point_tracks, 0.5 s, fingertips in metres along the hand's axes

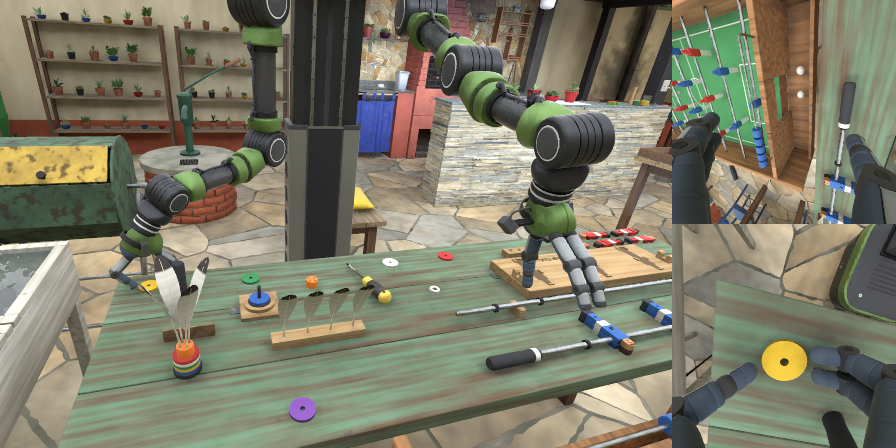R -460 148 948, -7 90 42, 81 -20 55, 49, tips 0 -33 130, 12 32 131, -12 33 131. L 352 103 618, 14 99 5, -12 -3 99, 126, tips 0 75 145, 12 -74 147, -12 -74 147. Base. Camera 571, 6 -90 -42
0: (140.4, 240.1, 0.897)
1: (132.3, 287.3, 0.929)
2: (162.4, 279.4, 0.966)
3 thumb: (0.000, -0.033, 0.130)
4 index: (0.012, 0.032, 0.131)
5 middle: (-0.012, 0.033, 0.131)
10: (545.9, 212.9, 0.613)
11: (526.5, 279.1, 0.691)
12: (589.6, 297.2, 0.546)
13 thumb: (0.000, 0.075, 0.145)
14 index: (0.012, -0.074, 0.147)
15 middle: (-0.012, -0.074, 0.147)
base: (0.000, 0.000, 0.000)

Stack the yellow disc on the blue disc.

0: (140.9, 242.3, 0.900)
1: (134.3, 288.9, 0.933)
2: (161.5, 281.7, 0.967)
3 thumb: (0.000, -0.028, 0.129)
4 index: (0.012, 0.027, 0.130)
5 middle: (-0.012, 0.028, 0.130)
10: (545.9, 213.0, 0.613)
11: (526.4, 279.1, 0.691)
12: (589.5, 297.4, 0.546)
